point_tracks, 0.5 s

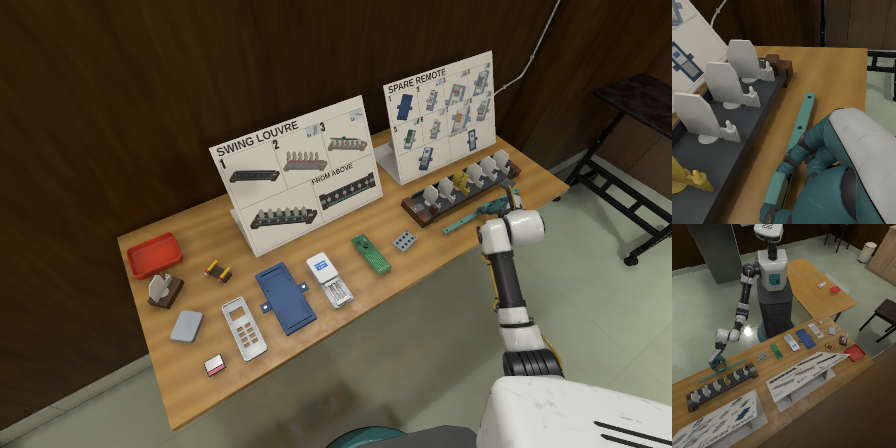R 438 -51 977, -37 -2 93, 85 -41 33, 15, tips 15 25 124, 15 64 125, 6 46 63, -10 43 56, -22 42 51. Base. Camera 768, 1 -61 -79
0: (522.6, 203.9, 0.866)
1: (481.6, 207.8, 0.971)
2: (490.0, 203.1, 0.983)
3: (0.015, 0.025, 0.124)
4: (0.015, 0.064, 0.125)
5: (0.006, 0.046, 0.063)
6: (-0.010, 0.043, 0.056)
7: (-0.022, 0.042, 0.051)
base: (0.000, 0.000, 0.000)

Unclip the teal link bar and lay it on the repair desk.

0: (521.3, 206.4, 0.872)
1: (482.5, 209.0, 0.980)
2: (487.5, 206.2, 0.987)
3: (0.014, 0.025, 0.124)
4: (0.015, 0.063, 0.125)
6: (-0.011, 0.042, 0.057)
